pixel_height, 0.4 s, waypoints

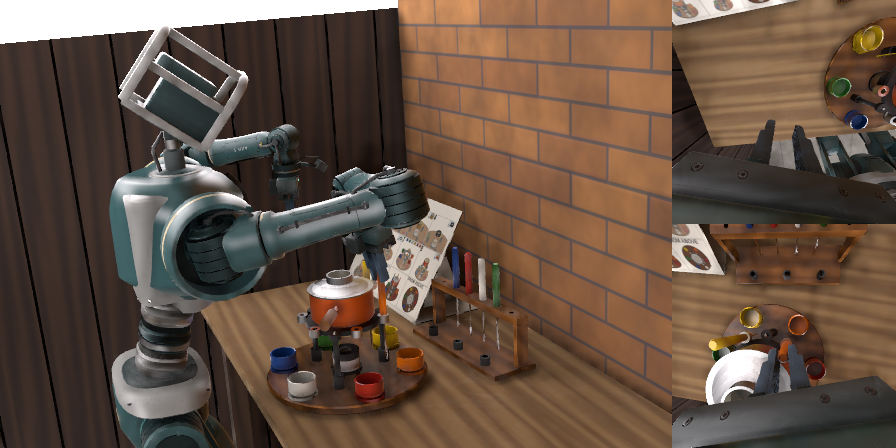R 46 569 1636, 21 96 17, 65 -1 -76, 14. L -149 529 1947, 0 100 0, 1 0 -100, 26. Base. Camera 803, -2 27 96, 100 8 0

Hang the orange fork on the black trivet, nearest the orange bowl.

R379274233500500500512 L291222274 B500500500
